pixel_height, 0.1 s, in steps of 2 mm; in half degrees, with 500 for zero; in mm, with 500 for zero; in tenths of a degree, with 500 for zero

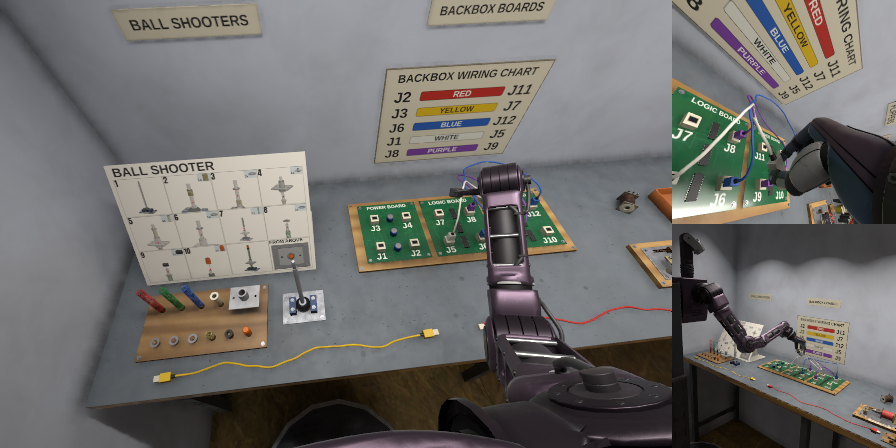R 370 542 455, 33 95 -2, 41 -12 90, 5, tips 13 27 104, 13 51 105, 6 38 53, -9 36 47, -18 35 43. Base. Camera 1525, 0 81 59, 100 0 0

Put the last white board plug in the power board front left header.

R494202492500500500495t503522491i504479491m500500500r500499500l500500500 B511539484
